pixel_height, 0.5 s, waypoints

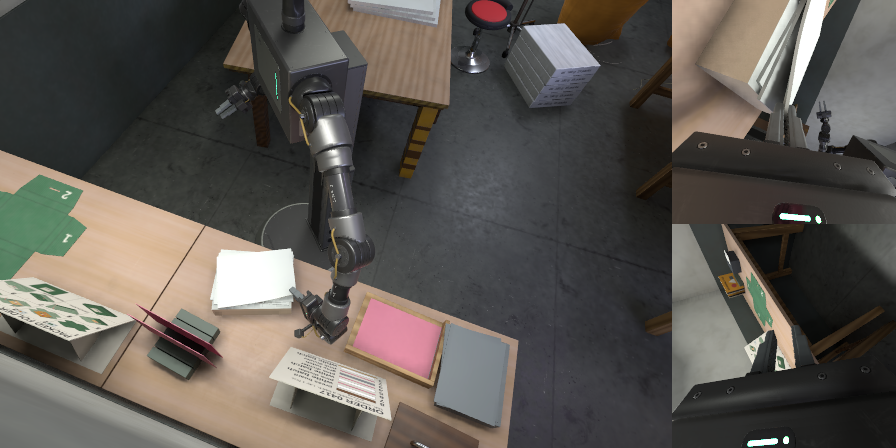R -379 1178 1227, -79 50 -36, 46 87 20, 22. L -42 1287 501, -62 34 70, -23 -94 25, 4. Base. Camera 1386, 7 85 52, 100 -8 0

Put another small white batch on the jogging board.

R220112207 L275266253491496451496 B500500500
